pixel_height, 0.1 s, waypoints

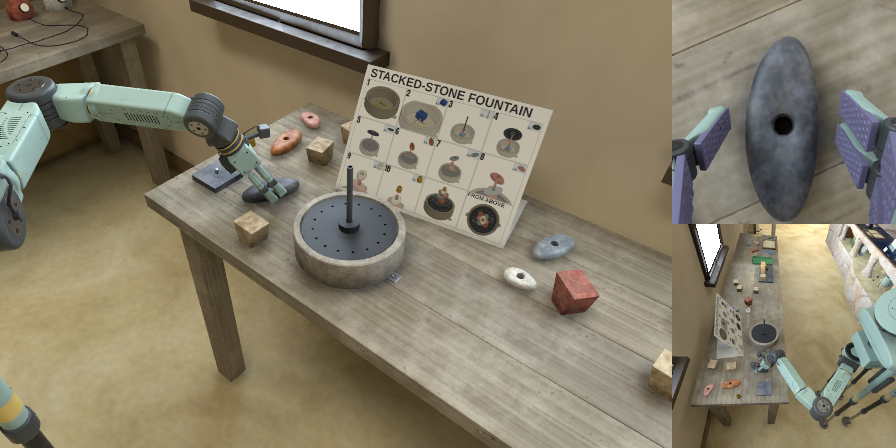R -162 750 998, 45 87 21, 42 1 -91, 80. Base. Camera 785, 0 66 75, 100 0 0

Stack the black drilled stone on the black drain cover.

R269184030500500500500 B500501500
